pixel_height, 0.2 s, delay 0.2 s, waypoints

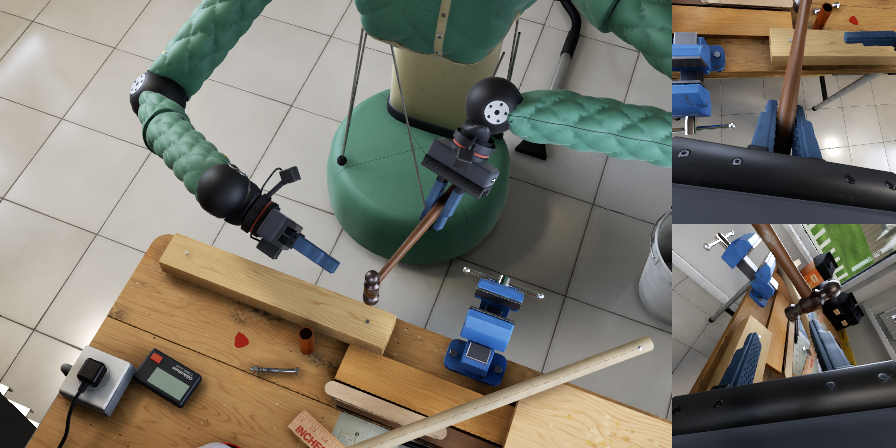R -17 1161 630, 82 25 -51, -3 -88 -48, 56. L 153 1153 711, -41 75 -52, -79 0 62, 17. Camera 1300, -1 85 52, 100 1 0

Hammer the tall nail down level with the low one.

R332254152469487499495 L433217147498500501484
